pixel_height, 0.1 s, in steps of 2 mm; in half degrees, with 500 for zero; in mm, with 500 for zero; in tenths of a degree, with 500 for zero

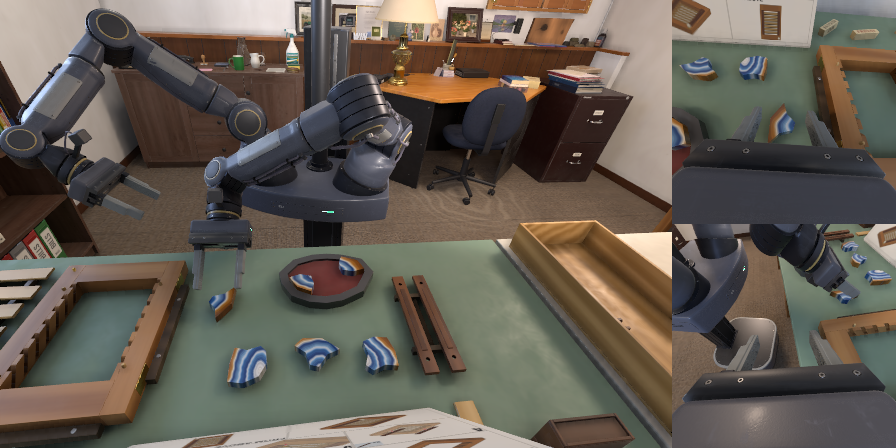R -405 390 592, 83 55 2, 3 -1 -100, 72. L -207 453 422, 5 59 -81, -100 0 -7, 64. Base. Camera 1308, 2 59 81, 100 -4 0

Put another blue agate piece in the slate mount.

R145202459 L217284426 B500500500
